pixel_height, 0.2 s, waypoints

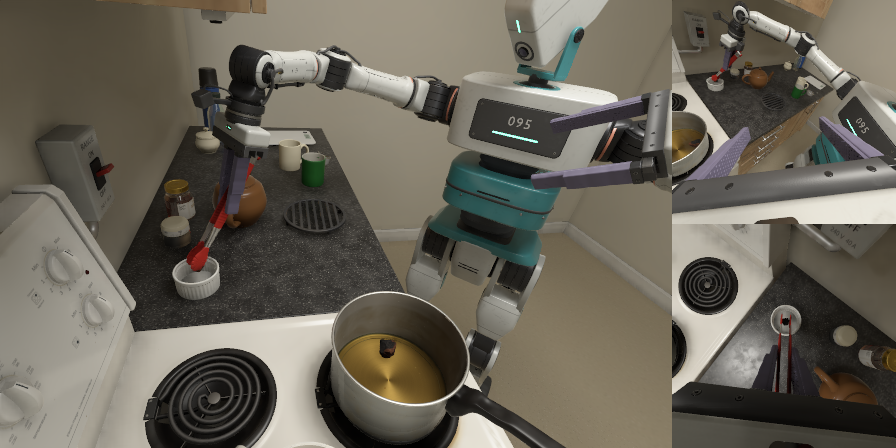R -187 354 600, -20 97 -17, -64 0 77, 23. L 364 174 533, -61 49 63, 46 -42 78, 128. Camera 524, 4 54 84, 100 -8 0

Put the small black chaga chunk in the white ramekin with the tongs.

R225217139501500499494 L550150351
